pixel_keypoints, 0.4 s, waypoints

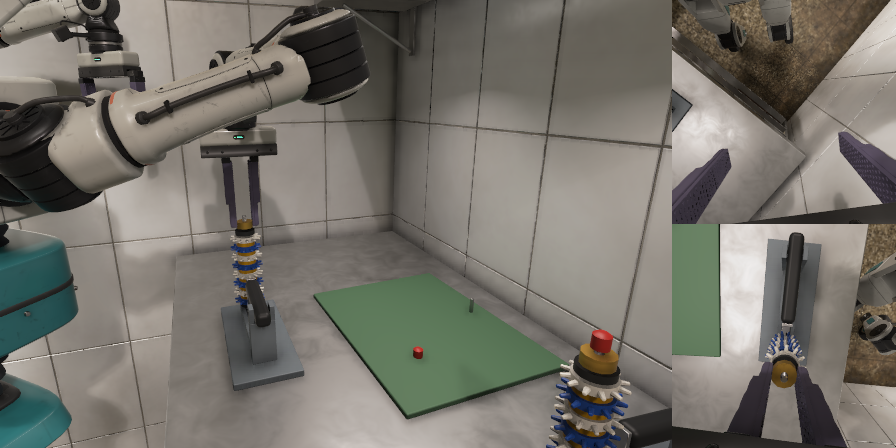R -170 -9 782, 1 96 29, -96 9 -26, 27. L -473 -195 920, 1 96 29, -92 -10 38, 128. Base. Camera 1272, -1 -96 -29

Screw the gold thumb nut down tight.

R403394499419492488397491508 L274278499 B500500500
